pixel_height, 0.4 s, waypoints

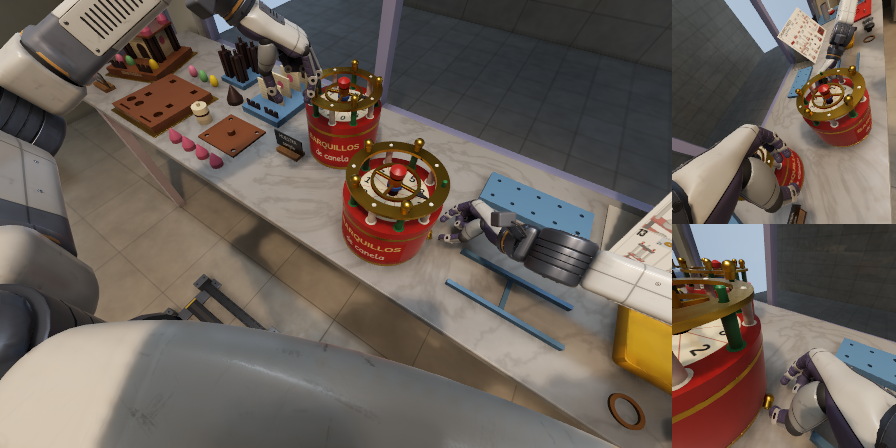R 245 502 317, -54 82 20, 27 -6 96, 20, tips 15 23 124, 15 71 126, 7 43 74, -10 40 66, -22 40 59. L -80 278 466, 0 100 0, -98 0 -17, 37, tips 15 -21 124, 24 -73 126, 6 -73 125, -10 -40 66, -21 -39 59. Camera 550, 0 84 54, 100 0 0

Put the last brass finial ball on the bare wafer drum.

R433230023500494500501t500499500i500499500m500500500r500500500l500500500 L292094272t500500500i500500500m500500500r500500500l500500500
